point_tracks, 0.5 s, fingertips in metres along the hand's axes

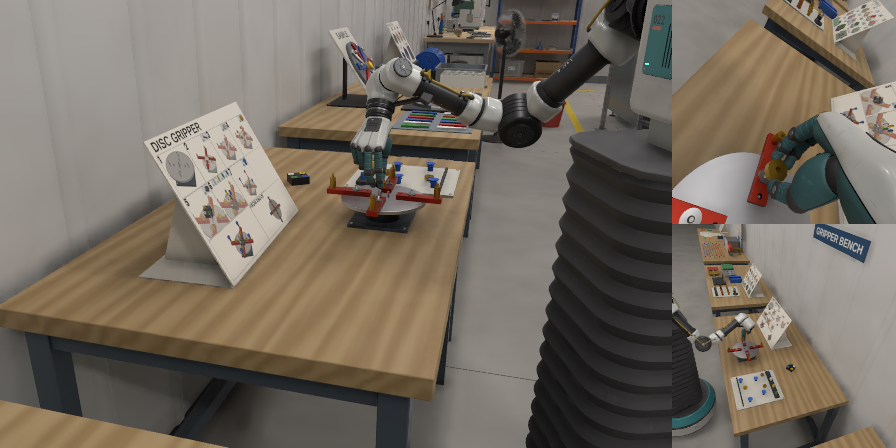R 95 -97 1323, 6 94 34, -39 33 -86, 18, tips 14 28 125, 24 62 127, 6 60 125, -10 43 56, -22 42 51. Base. Camera 1327, 1 -93 -36
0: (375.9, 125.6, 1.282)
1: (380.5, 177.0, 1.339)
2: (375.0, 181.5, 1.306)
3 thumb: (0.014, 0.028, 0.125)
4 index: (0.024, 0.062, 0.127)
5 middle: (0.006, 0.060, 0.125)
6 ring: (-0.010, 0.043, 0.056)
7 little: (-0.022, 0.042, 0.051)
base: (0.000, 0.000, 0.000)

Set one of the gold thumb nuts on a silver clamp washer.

0: (376.2, 131.6, 1.287)
1: (378.9, 183.7, 1.336)
2: (375.7, 186.4, 1.317)
3 thumb: (0.017, 0.041, 0.122)
4 index: (0.022, 0.052, 0.124)
5 middle: (0.007, 0.058, 0.124)
6 ring: (-0.010, 0.044, 0.056)
7 little: (-0.021, 0.042, 0.051)
